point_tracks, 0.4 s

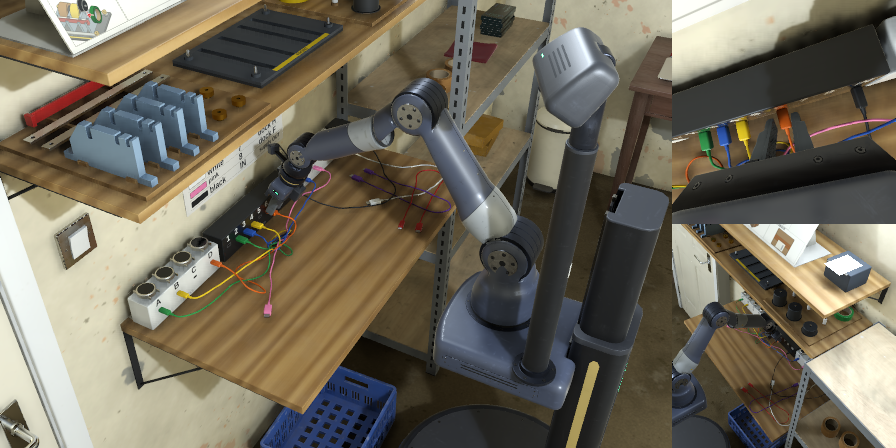R -158 -45 1894, -39 57 72, 50 -52 69, 23. Base. Camera 2085, -1 -80 -60
0: (289.5, 176.7, 1.807)
1: (268.7, 209.8, 1.879)
2: (278.1, 201.3, 1.909)
base: (0.000, 0.000, 0.000)

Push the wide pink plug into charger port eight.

0: (293.7, 173.1, 1.763)
1: (271.1, 212.4, 1.818)
2: (277.3, 200.3, 1.859)
